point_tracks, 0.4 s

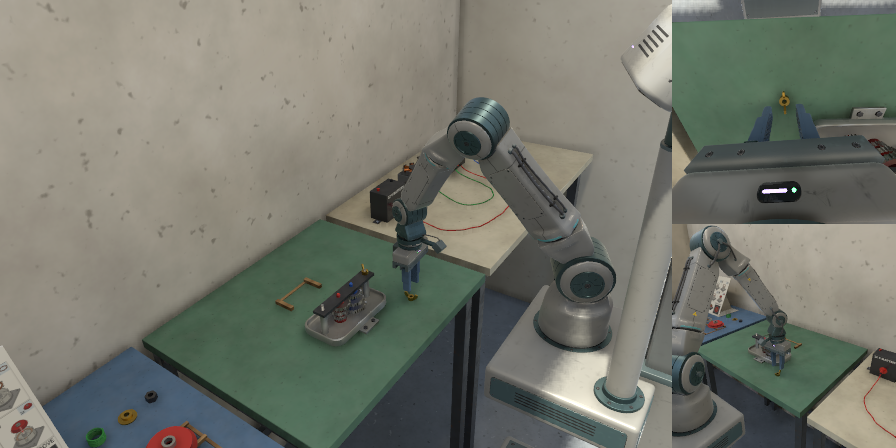R 202 156 1521, 8 86 50, -57 45 -68, 34. Base. Camera 970, -7 -86 -50
0: (409.4, 243.5, 1.461)
1: (414.8, 276.0, 1.539)
2: (405.3, 286.4, 1.503)
base: (0.000, 0.000, 0.000)

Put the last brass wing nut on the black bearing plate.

0: (409.5, 250.9, 1.472)
1: (414.7, 282.9, 1.550)
2: (405.0, 293.3, 1.514)
